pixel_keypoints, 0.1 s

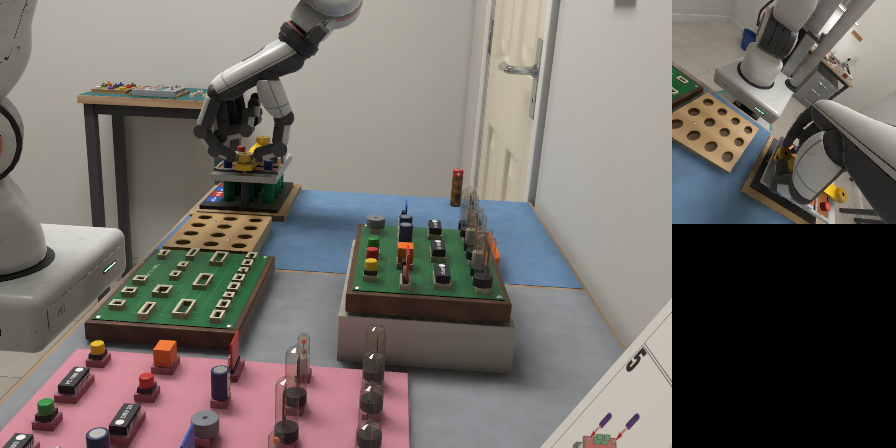R -143 -97 1105, -2 95 31, -100 -4 4, 12, tips 24 42 154, 25 90 157, 9 62 95, -14 58 83, -31 57 75. Base. Camera 338, 4 -95 -31

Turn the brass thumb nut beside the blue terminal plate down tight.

R407293500420406506397408494t500501500i500500500m500500508r500500505l501499506 B500500500
